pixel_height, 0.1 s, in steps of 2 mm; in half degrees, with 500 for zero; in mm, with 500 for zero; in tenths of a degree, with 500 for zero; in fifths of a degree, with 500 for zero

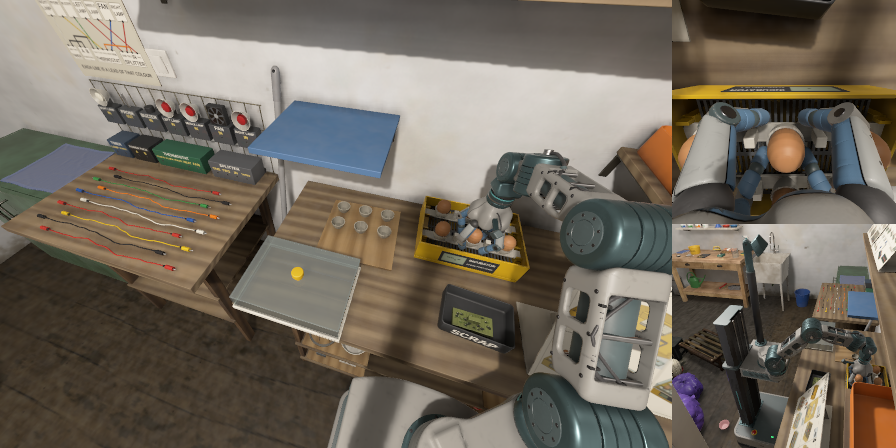R 413 618 490, -2 100 0, -46 -1 89, 60, tips 0 -39 157, 38 0 157, 0 40 158, -39 0 157. Base. Head 18 48. Camera 1548, 0 74 67, 100 0 0

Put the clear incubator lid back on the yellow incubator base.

R472238468500500500499t500499500i501500500m500499500r499500500 B500500500 E499500
